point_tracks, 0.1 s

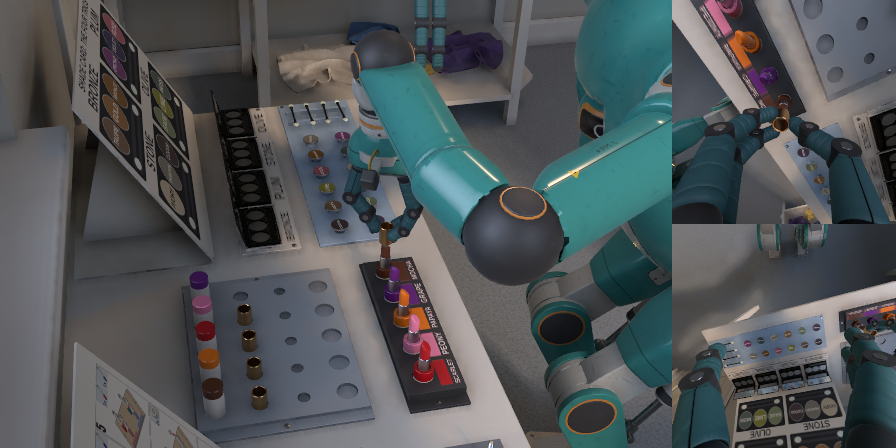R 124 -262 1282, 0 80 60, 0 60 -80, 126, tips 0 -75 146, 12 74 147, -12 74 147. L 63 0 1200, 4 80 59, -94 -16 28, 9, tips 0 13 145, 12 -15 146, -12 -11 146. Camera 816, 0 -80 -60
0: (429.4, -49.2, 1.210)
1: (419.6, 13.0, 1.341)
2: (428.2, 58.9, 1.224)
3: (0.000, -0.075, 0.146)
4: (0.012, 0.074, 0.147)
5: (-0.012, 0.074, 0.147)
10: (382.9, 144.7, 1.129)
11: (373.1, 221.4, 1.204)
12: (394.2, 225.0, 1.196)
13: (0.000, 0.013, 0.145)
14: (0.012, -0.015, 0.146)
15: (-0.012, -0.011, 0.146)

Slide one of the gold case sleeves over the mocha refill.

0: (429.4, -49.2, 1.210)
1: (419.7, 13.0, 1.341)
2: (428.3, 58.9, 1.224)
10: (382.7, 150.9, 1.134)
11: (376.1, 227.4, 1.208)
12: (390.7, 229.9, 1.203)
13: (0.000, 0.008, 0.143)
14: (0.012, -0.010, 0.145)
15: (-0.012, -0.007, 0.145)
